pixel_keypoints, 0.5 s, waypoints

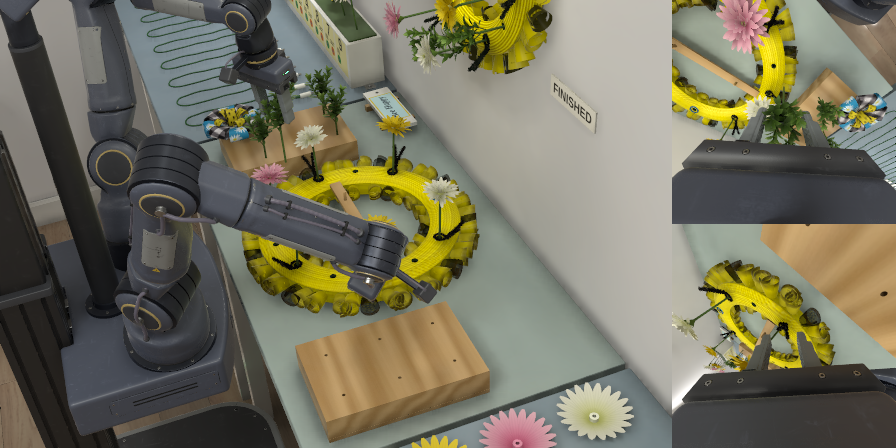R 70 78 1586, 5 18 98, -51 85 -13, 37. L -110 -210 1806, 19 70 69, -77 -33 55, 49. Base. Camera 1136, -10 -79 -61

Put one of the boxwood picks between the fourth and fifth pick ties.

R541554500550547500533591500 L428282488431354488455369489
